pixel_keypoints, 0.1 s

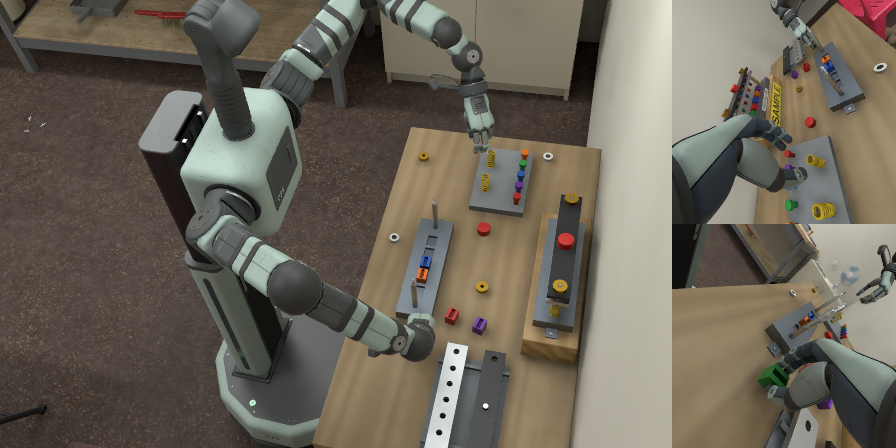R 174 254 1594, 12 61 78, 17 -79 59, 18, tips 13 24 104, 20 54 105, 5 55 105, -9 34 53. L 328 -194 1753, 12 61 78, -24 -75 62, 35, tips 12 -15 104, 20 -63 105, 5 -63 105, -8 -34 55. Base. Camera 1461, -13 -61 -78

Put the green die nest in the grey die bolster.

R581619493582670497584656491t501513497i499494498m500495499r500500498 L638320500632363501641390499t500499500i500501500m500501500r500500500 B500500500
